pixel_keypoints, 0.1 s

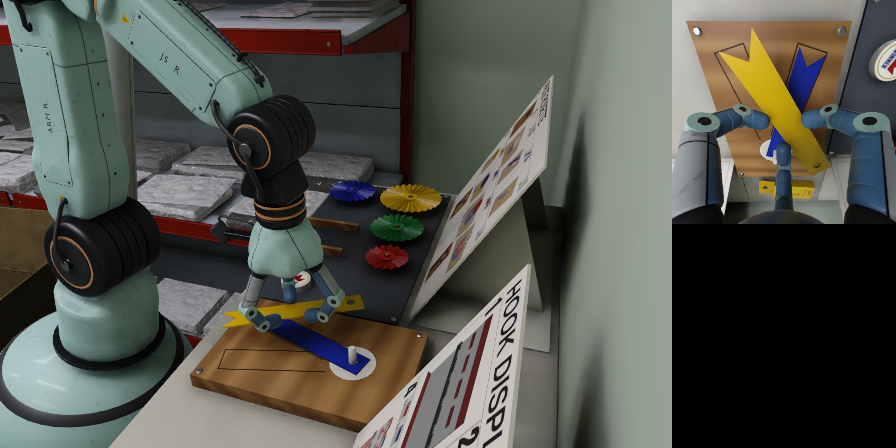R -57 122 693, 5 87 50, 78 -35 53, 38, tips 0 -26 132, 25 15 133, -22 13 132. Camera 498, -5 -87 -49

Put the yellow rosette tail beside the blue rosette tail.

R444550453434681460472658450t500501499i497498499m500499499
